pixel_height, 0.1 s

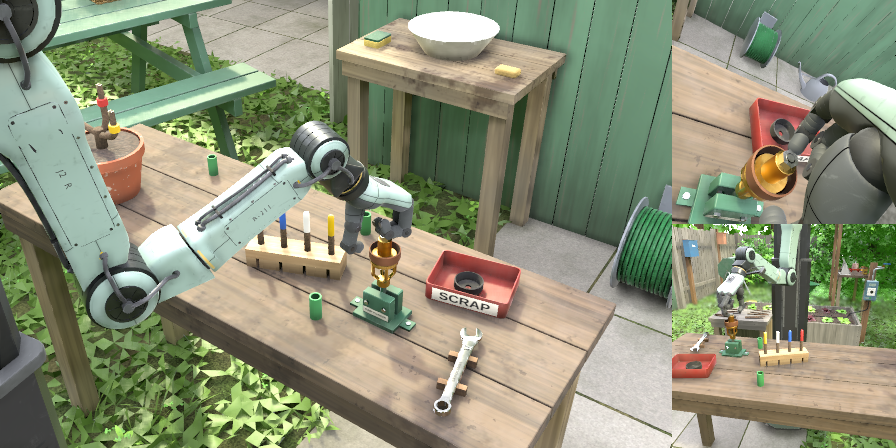R 62 732 1018, 0 100 0, 82 0 57, 35, tips 21 20 134, 21 95 135, 8 52 89, -14 48 79. Camera 911, -1 56 83, 100 1 0

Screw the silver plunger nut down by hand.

R375248178500501500499t500500500i499500501m500500499r500500500
